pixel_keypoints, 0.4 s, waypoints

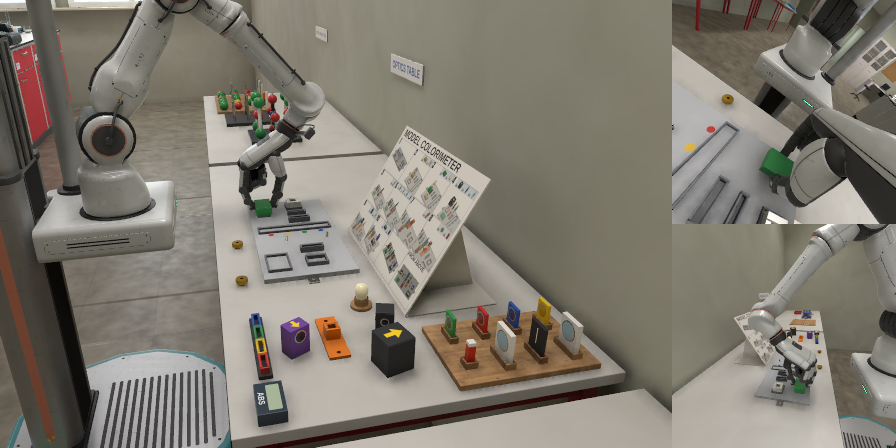R -197 -59 1516, 2 92 40, -97 11 -20, 19, tips 21 39 176, 21 96 178, 10 63 89, -14 61 79, -31 59 72. Base. Camera 592, -1 -92 -40

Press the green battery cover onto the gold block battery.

R423401500431465498422466500t503535489i506465487m500500500r500500500l501500500 B500500500
